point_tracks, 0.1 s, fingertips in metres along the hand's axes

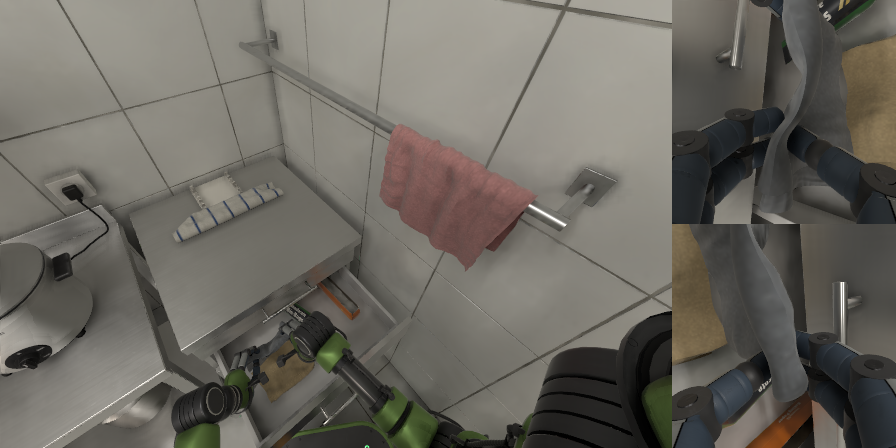R -143 324 817, -55 6 83, -40 -89 -20, 0, tips 0 -9 146, 12 7 148, -12 6 148. L -230 373 772, 5 -24 97, 41 89 20, 0, tips 0 8 143, 12 -8 145, -12 -8 146. Base. Head -8 48. Camera 987, 0 -67 -74
0: (305.5, 343.6, 0.717)
1: (288.5, 334.0, 0.819)
2: (285.5, 328.6, 0.815)
3 thumb: (0.000, -0.009, 0.146)
4 index: (0.012, 0.007, 0.148)
5 middle: (-0.012, 0.006, 0.148)
10: (236.7, 390.7, 0.656)
11: (255.1, 357.9, 0.774)
12: (251.8, 352.3, 0.770)
13 thumb: (0.000, 0.008, 0.143)
14 index: (0.012, -0.008, 0.145)
15 middle: (-0.012, -0.008, 0.146)
base: (0.000, 0.000, 0.000)
head: (-0.139, 0.838)

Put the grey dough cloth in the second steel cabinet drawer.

0: (305.6, 344.5, 0.724)
1: (288.7, 334.9, 0.826)
2: (285.8, 329.5, 0.822)
3 thumb: (0.000, 0.002, 0.142)
4 index: (0.012, -0.001, 0.144)
5 middle: (-0.012, -0.004, 0.144)
10: (237.7, 391.3, 0.663)
11: (255.7, 358.7, 0.782)
12: (252.4, 353.2, 0.777)
13 thumb: (0.000, 0.005, 0.142)
14 index: (0.012, -0.006, 0.144)
15 middle: (-0.012, -0.006, 0.145)
head: (-0.142, 0.838)
